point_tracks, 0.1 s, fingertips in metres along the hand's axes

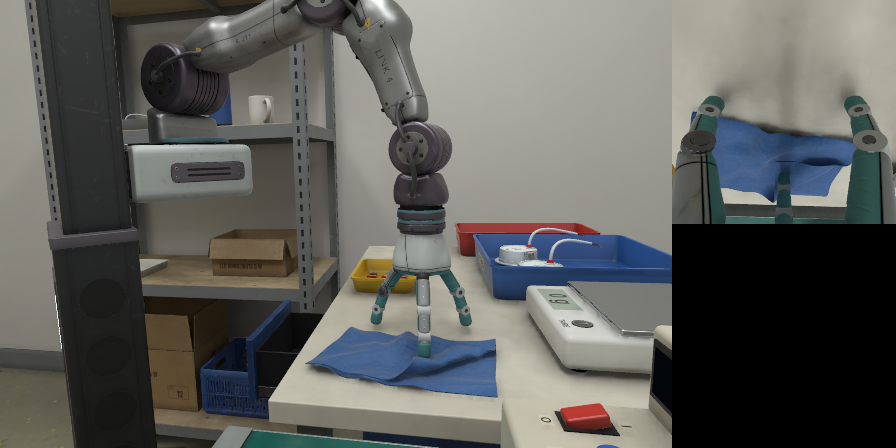R 111 134 580, 3 99 14, 79 6 -61, 119, tips 0 -69 123, 60 35 123, -59 34 123. Camera 987, -3 -99 -14
0: (420.2, 234.9, 0.563)
1: (375.3, 315.4, 0.623)
2: (472.7, 337.5, 0.537)
3 thumb: (0.000, -0.069, 0.123)
4 index: (0.060, 0.035, 0.123)
5 middle: (-0.059, 0.034, 0.123)

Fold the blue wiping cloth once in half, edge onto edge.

0: (420.8, 219.1, 0.559)
1: (375.7, 301.6, 0.619)
2: (473.7, 321.6, 0.534)
5 middle: (-0.058, 0.034, 0.124)
